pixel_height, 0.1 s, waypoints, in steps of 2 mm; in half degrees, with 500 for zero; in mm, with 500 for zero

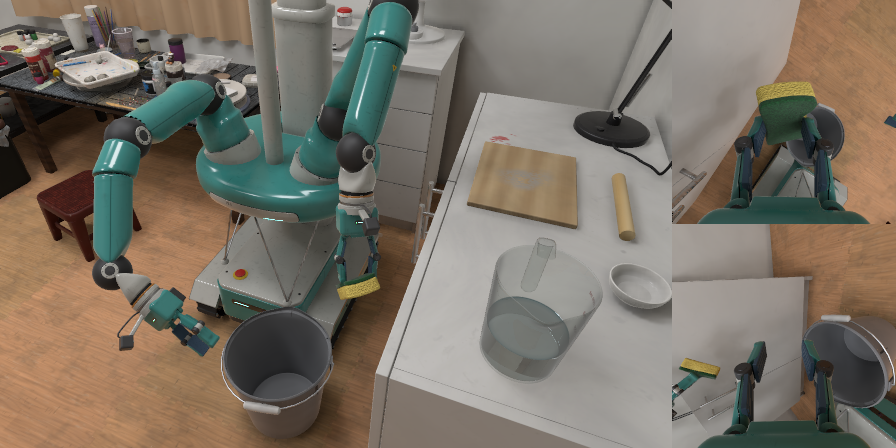R -264 775 565, 76 57 -31, -53 82 22, 46. L 43 628 621, 3 92 -40, -98 -5 -17, 46. Camera 1254, 0 63 78, 100 0 0

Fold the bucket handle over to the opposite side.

R208351224 L356283298500500501499
